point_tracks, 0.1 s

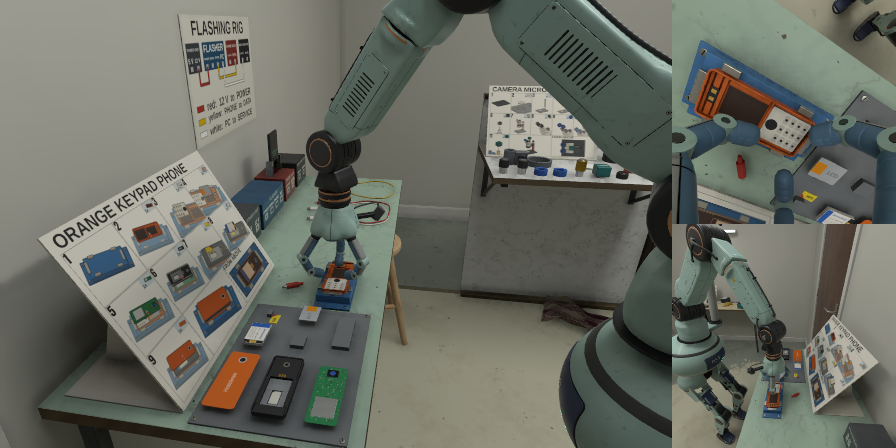R 0 95 869, 2 91 41, -18 41 -90, 47, tips 0 -31 133, 27 16 133, -28 16 133. Base. Camera 496, -1 -91 -41
0: (333.9, 215.5, 0.820)
1: (337.7, 263.0, 0.899)
2: (331.8, 280.1, 0.839)
3: (0.000, -0.031, 0.133)
4: (0.027, 0.016, 0.133)
5: (-0.028, 0.016, 0.133)
base: (0.000, 0.000, 0.000)

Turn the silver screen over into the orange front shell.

0: (333.8, 215.8, 0.819)
1: (337.9, 263.1, 0.899)
2: (331.5, 280.2, 0.840)
5: (-0.027, 0.016, 0.133)
